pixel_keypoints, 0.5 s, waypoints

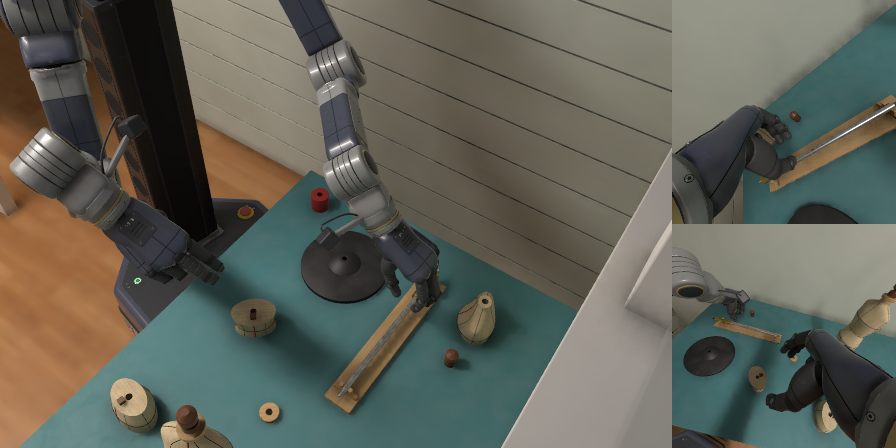R -205 44 953, 28 35 90, 74 52 -43, 70, tips 15 5 124, 23 89 126, 6 89 125, -10 40 66, -22 39 60. L 118 120 1084, 6 68 73, -80 -40 44, 26, tips 15 -26 124, 23 -67 126, 6 -67 125, -10 -40 66, -21 -39 60. Base. Camera 989, 1 -64 -77

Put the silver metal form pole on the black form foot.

R315502500338519501380572499t500500500i500500499m500500500r500500500l500500500 L567568543554623540579644539t500500500i500500500m501500500r499500500l500500500 B500500500
